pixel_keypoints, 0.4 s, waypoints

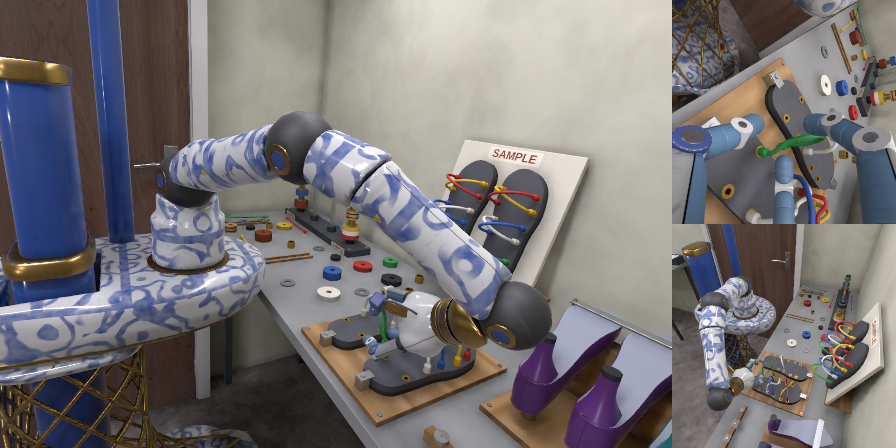R 74 173 619, -49 29 83, 63 -55 56, 41, tips 0 -28 147, 24 14 147, -25 14 146. Base. Camera 451, 9 -95 -29

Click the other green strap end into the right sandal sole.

R595609514538645512556617506t500507500i496497500m504498500 B500500500
